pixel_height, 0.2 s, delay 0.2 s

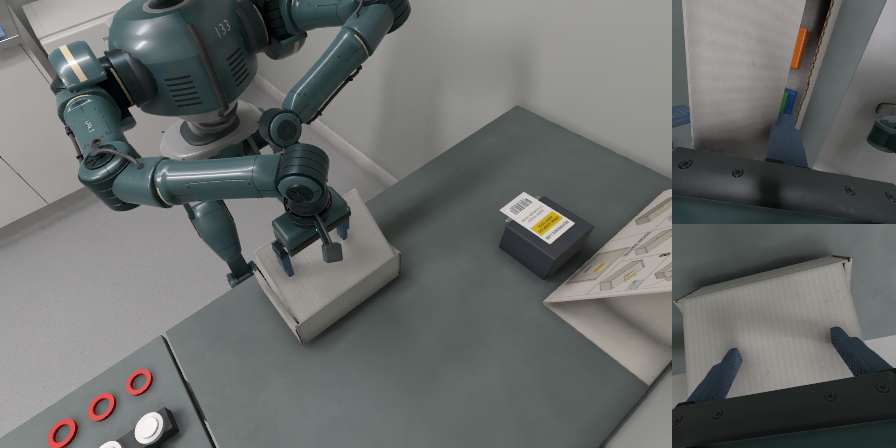R -99 548 397, -8 99 12, -80 1 -60, 106. L -103 598 500, 20 94 -29, -56 35 75, 0. Base. Camera 701, -9 77 63, 99 11 0

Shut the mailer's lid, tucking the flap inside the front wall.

R314250152500500501499 L328234091490500492500 B500500500
